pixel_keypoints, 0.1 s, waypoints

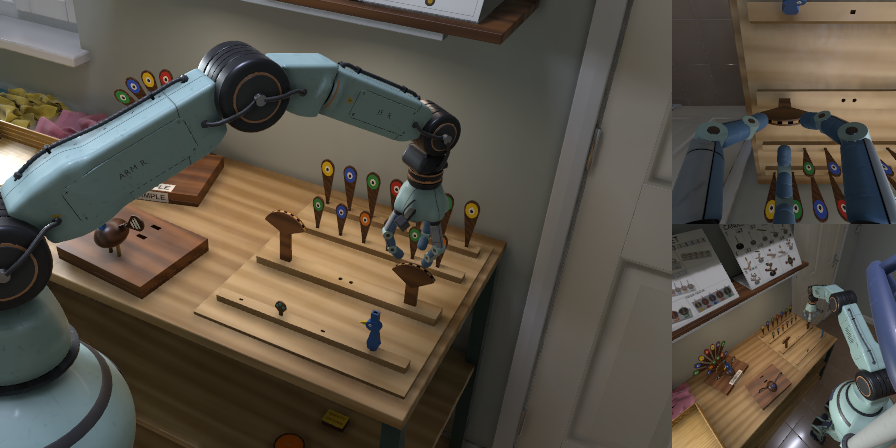R 146 51 1307, -3 83 56, -53 -49 69, 43, tips 0 -29 147, 26 15 147, -26 15 147. Base. Camera 919, 3 -83 -56

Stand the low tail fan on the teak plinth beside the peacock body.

R585462503589559502567530505t500500500i500500500m500500500 B500500500
